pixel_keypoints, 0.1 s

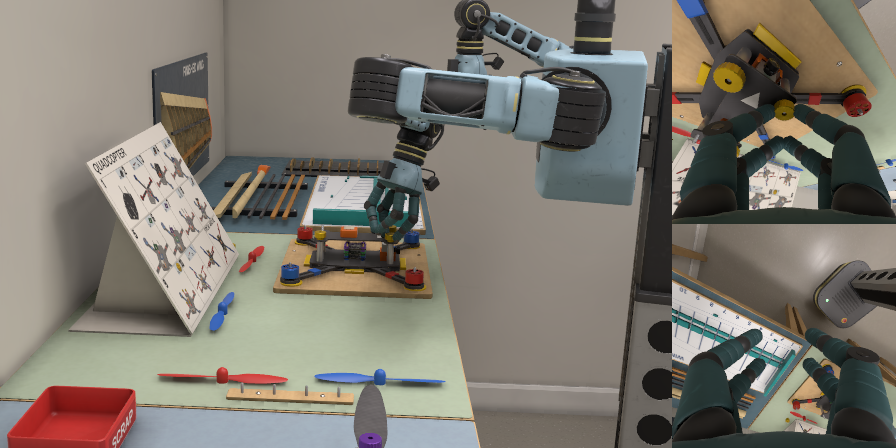R 294 -249 1962, -2 97 26, 45 24 -86, 42, tips 19 -29 131, 19 29 131, -19 29 131, -19 -29 131. L 90 12 1606, -31 95 3, 59 22 -78, 16, tips 19 16 130, 19 -16 131, -19 -6 127, -19 6 127. Base. Camera 509, 2 -97 -26

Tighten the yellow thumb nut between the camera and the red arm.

R631255500t500499501i500500500m500500500r500500500 L571419489545509508545504503t500488495i500519491m500510495r500491496 B500500500
